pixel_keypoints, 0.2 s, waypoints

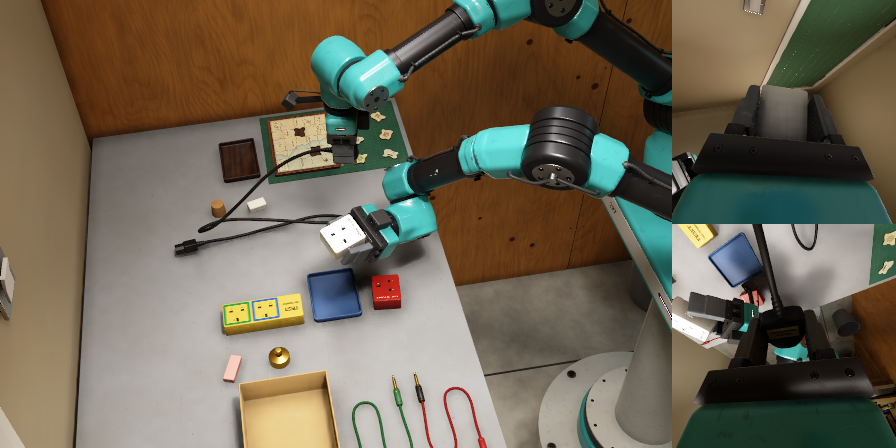R 17 -144 1639, 5 67 74, 9 -74 67, 46. L 8 33 1591, -75 22 -62, 54 75 -38, 55. Camera 1386, -5 -68 -73

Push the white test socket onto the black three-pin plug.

R505310500506399502509369498 L552495507519528502497495505
